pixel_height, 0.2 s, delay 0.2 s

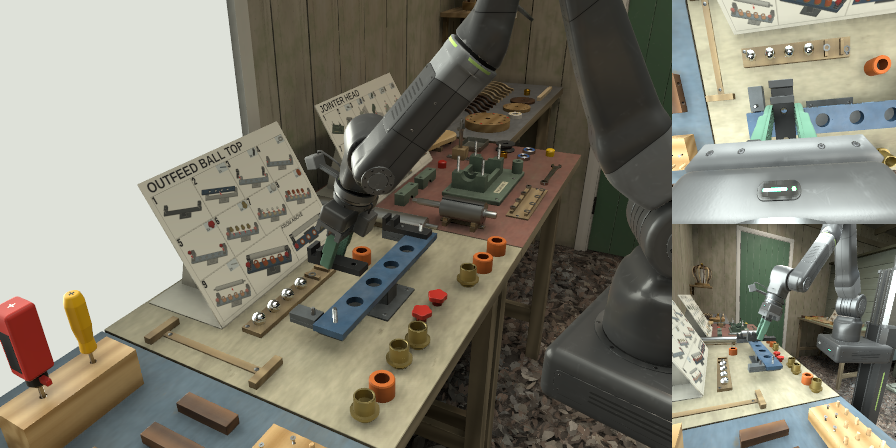R -26 484 859, -29 94 18, 53 0 85, 29. Base. Camera 633, -2 44 90, 100 4 0

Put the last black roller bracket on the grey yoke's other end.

R313285120500499500490 B500500500
